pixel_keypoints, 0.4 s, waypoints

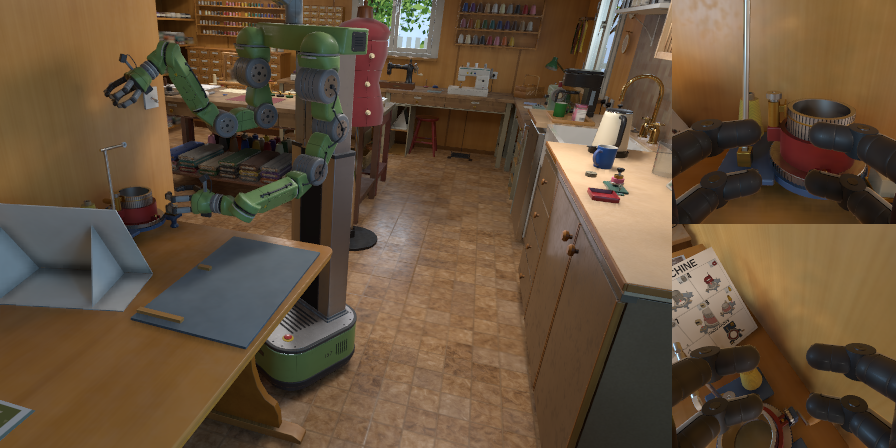R -729 -395 1496, -64 72 -28, -67 -33 67, 27, tips 18 -22 131, 18 22 131, -18 22 131, -18 -22 131. L -518 -86 1451, -96 -15 22, 26 -38 89, 28, tips 18 22 131, 18 -22 131, -18 -22 130, -18 22 131. Base. Camera 706, 5 -92 -40

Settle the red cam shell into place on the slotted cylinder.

done
